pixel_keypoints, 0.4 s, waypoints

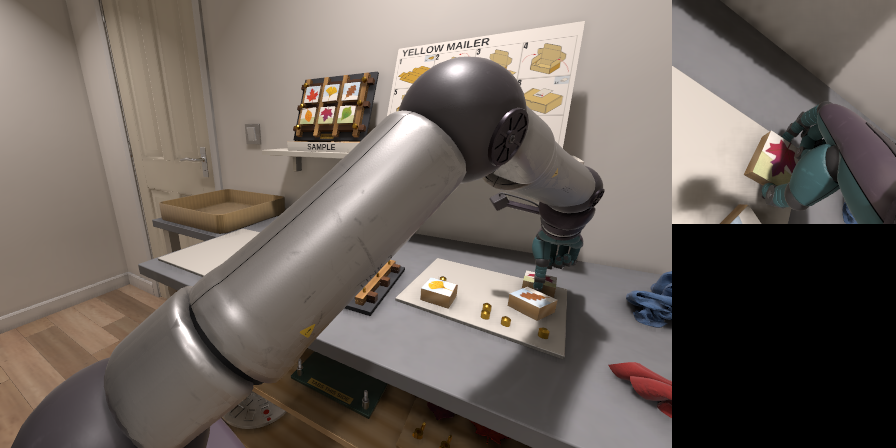R 428 112 631, 1 96 30, 60 -24 77, 37, tips 15 11 125, 15 81 126, 7 43 74, -10 40 66, -22 39 60. Base. Camera 1153, -1 -96 -30

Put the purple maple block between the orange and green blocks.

R714492496701580507702569486t502518498i502482497m500500497r500500497l501500496 B500500500
